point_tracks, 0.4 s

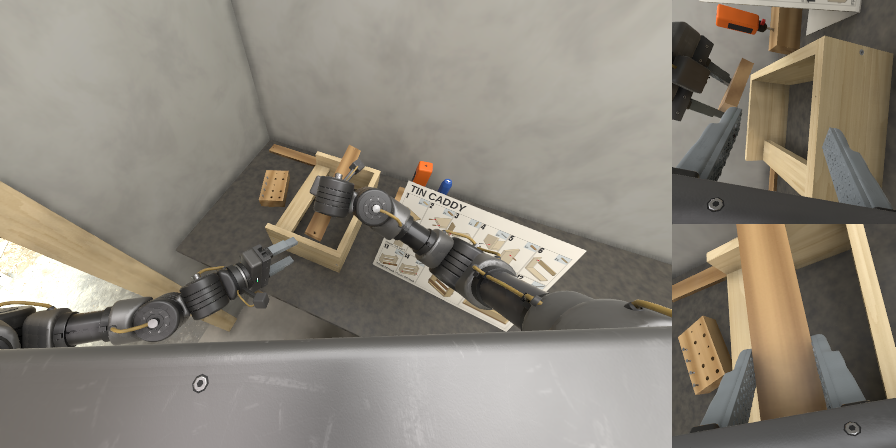R -6 -91 703, -1 -17 98, 89 44 8, 44. L -118 72 626, 70 -35 62, -25 69 68, 67. Base. Camera 764, 0 -53 -85
0: (332.9, 193.4, 0.585)
1: (323.0, 186.0, 0.701)
2: (343.0, 196.1, 0.706)
10: (244.9, 273.7, 0.552)
11: (286.6, 261.2, 0.656)
12: (290.9, 240.1, 0.597)
base: (0.000, 0.000, 0.000)

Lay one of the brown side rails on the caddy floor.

0: (325.4, 204.6, 0.652)
1: (329.4, 199.5, 0.772)
2: (345.3, 205.2, 0.761)
10: (244.8, 273.9, 0.552)
11: (286.6, 261.3, 0.656)
12: (290.8, 240.3, 0.596)
